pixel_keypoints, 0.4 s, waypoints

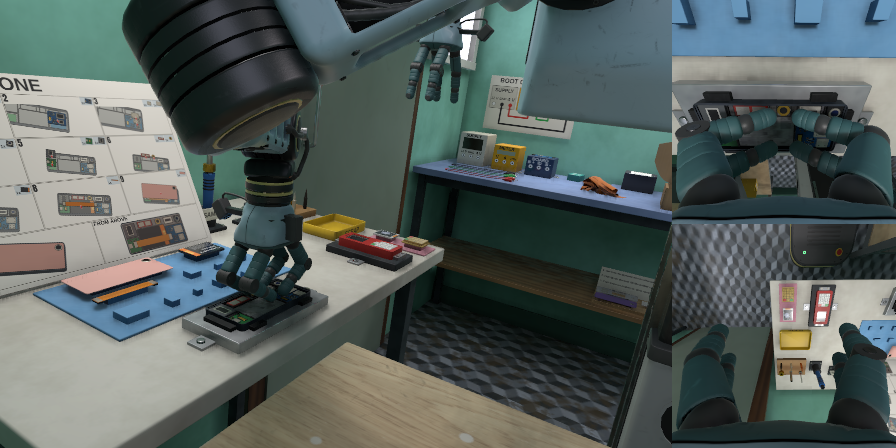R 184 -245 950, -11 96 26, -53 17 -83, 112, tips 19 -66 131, 19 66 131, -19 66 131, -19 -66 131. L -93 101 665, -6 97 24, 53 -17 83, 13, tips 19 14 109, 19 -14 110, -19 -14 109, -19 14 109. Base. Camera 1119, 11 -96 -26

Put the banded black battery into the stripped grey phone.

R606205500 L433474498439601500421613495t500499500i500500500m500500500r500500500 B500500500
